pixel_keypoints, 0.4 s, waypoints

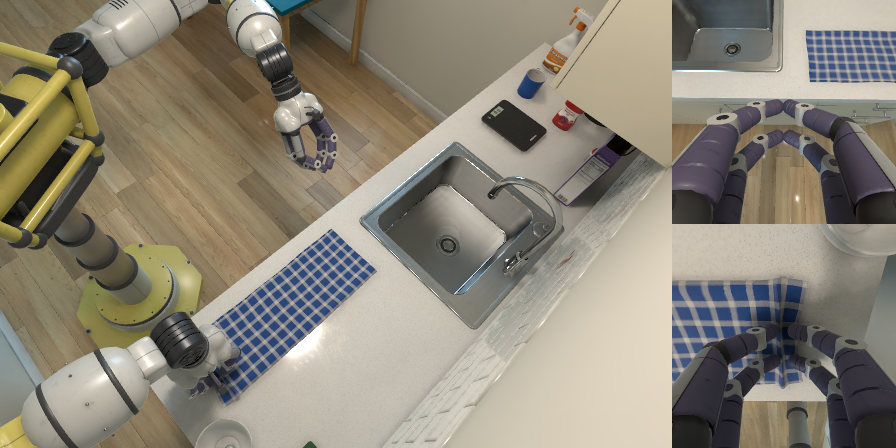R -340 389 1154, -7 46 88, -72 59 -36, 14, tips 30 -20 234, 29 19 233, -29 20 233, -29 -19 233. L -53 -195 1374, 36 78 51, -73 58 -37, 0, tips 30 9 234, 29 -13 234, -29 -11 234, -29 11 234. Camera 2160, 8 -47 -88

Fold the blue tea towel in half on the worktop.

R366700502378708500372716504t500504499i500494499m500494499r500507498 L468360500479412499486406501t500498499i500502499m500503498r500497499
